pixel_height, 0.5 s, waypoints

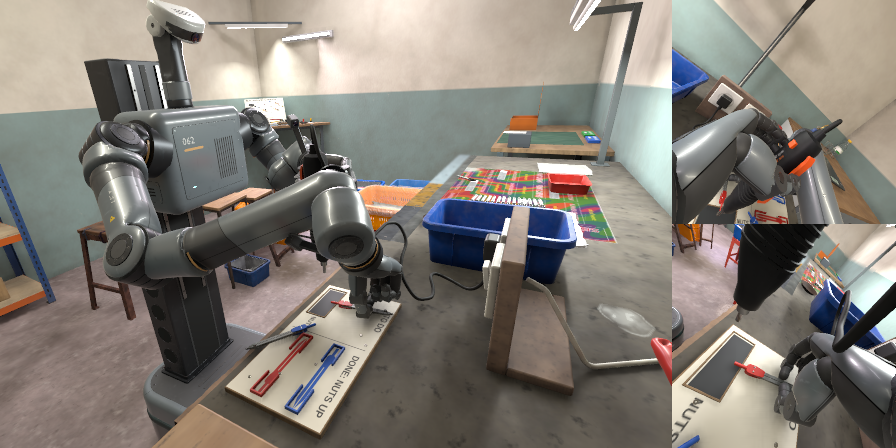R 45 358 494, 0 100 -2, 57 2 82, 0, tips 17 34 108, 24 53 109, 6 44 70, -13 40 62. L -36 146 549, -30 13 -95, -95 0 30, 39, tips 17 -16 123, 26 -72 125, 6 -72 124, -14 -42 56. Base. Camera 370, -2 37 93, 100 5 0

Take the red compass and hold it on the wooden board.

R360309032500512500501t501508496i499493496m500500495r500501496 L317183225500500500485t504473493i499512497m500514495r500500500 B500500500
